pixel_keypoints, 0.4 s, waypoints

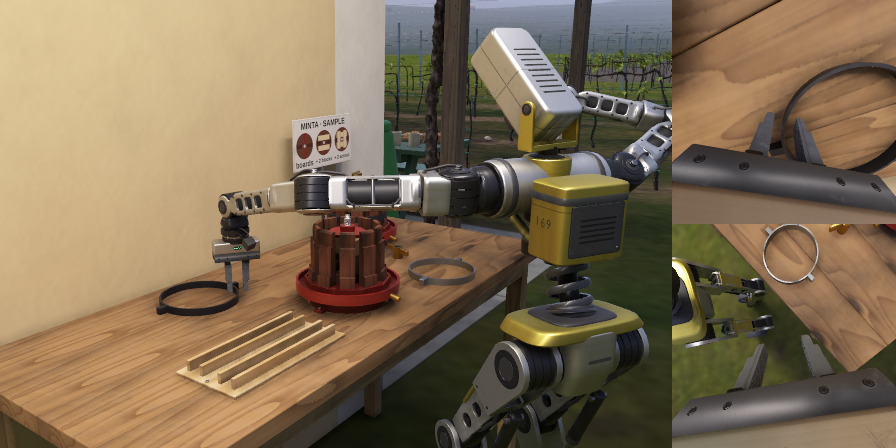R 544 -138 1762, -29 95 13, -38 -24 89, 48. L -245 155 1635, 1 97 26, -95 9 -30, 28. Base. Camera 598, -1 -97 -26

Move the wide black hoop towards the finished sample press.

R714358500 L399530502392601502411597502 B500500500
